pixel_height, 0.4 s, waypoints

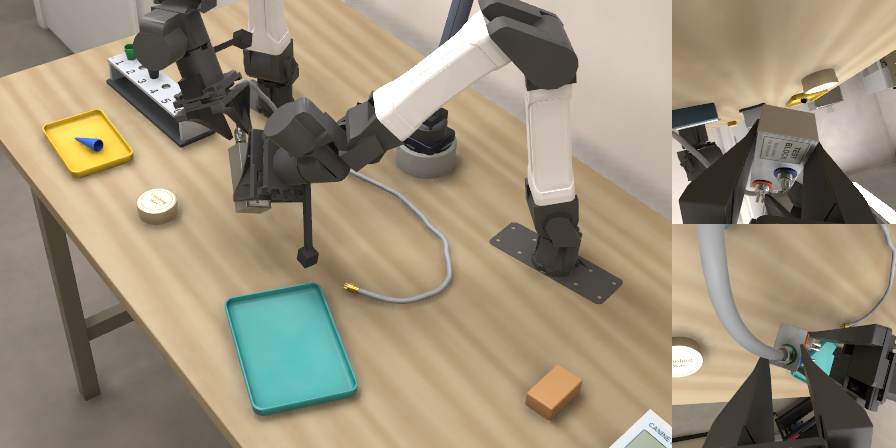R -139 866 1236, 32 90 -30, 91 -38 -18, 31. L -118 935 1161, -64 51 58, -77 -43 -47, 45. Camera 1013, 1 65 76, 100 -1 0

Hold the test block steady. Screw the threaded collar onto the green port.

R240127150489446570500 L251197077500500500490
